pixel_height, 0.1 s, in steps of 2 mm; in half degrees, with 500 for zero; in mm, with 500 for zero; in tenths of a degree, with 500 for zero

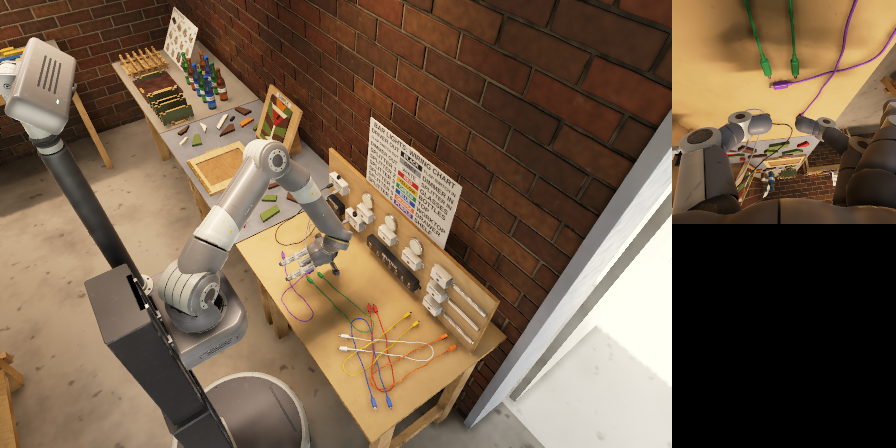R -86 1340 1024, -34 88 33, -84 -13 -52, 28, tips 0 -27 158, 30 124 157, 0 24 160, -30 125 157. Base. Camera 2280, 0 74 67, 100 0 0

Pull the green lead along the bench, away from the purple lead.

R311270454501487497501t500500500i500500501m500500500r500500500 B500500500
